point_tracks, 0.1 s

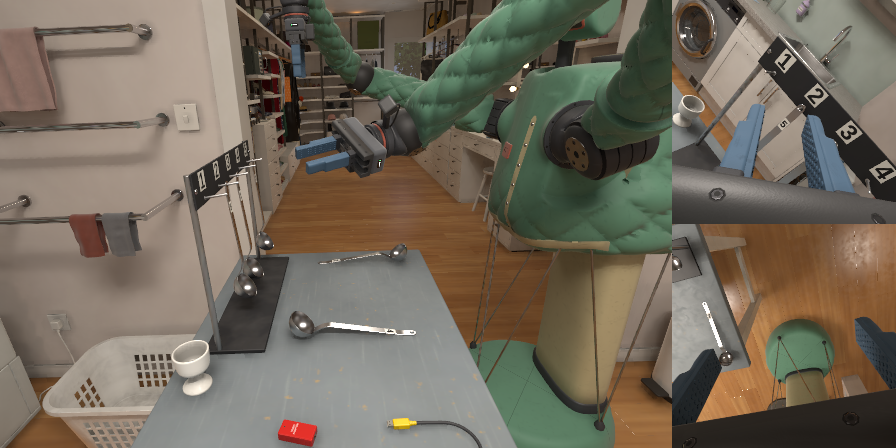R -97 -408 979, 4 93 36, 1 -36 93, 110. L -47 -108 604, -88 31 -37, -47 -68 56, 32. Camera 405, -4 -93 -35
0: (295.3, 21.3, 0.937)
1: (296.4, 70.7, 0.919)
2: (301.2, 72.4, 1.040)
10: (367.7, 142.1, 0.649)
11: (300.3, 149.4, 0.619)
12: (313.7, 167.6, 0.590)

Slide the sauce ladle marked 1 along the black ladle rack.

0: (295.6, 21.4, 0.939)
1: (296.5, 70.7, 0.920)
2: (301.3, 72.5, 1.042)
10: (365.3, 149.4, 0.661)
11: (297.8, 153.7, 0.644)
12: (307.2, 169.1, 0.608)
